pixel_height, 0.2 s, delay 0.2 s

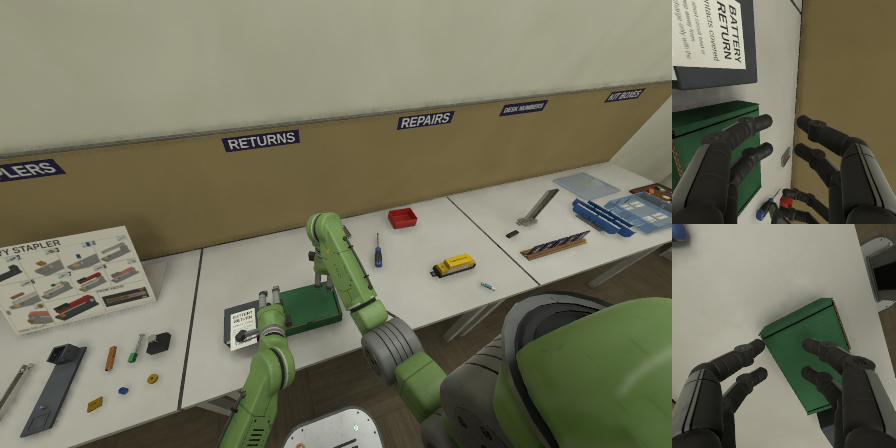R -30 668 407, -1 100 2, -17 2 -99, 41, tips 19 -29 146, 18 28 147, -18 28 147, -18 -28 147. L -194 651 326, -26 47 85, -14 -88 45, 26, tips 18 21 147, 18 -21 147, -18 -21 147, -18 21 147. Base. Camera 810, 0 71 71, 100 0 0

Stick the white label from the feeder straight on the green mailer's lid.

R326277140500500500499i500500500m500500500r500500500 L269307148500500500501t500500500i500500500m500500500r500500500
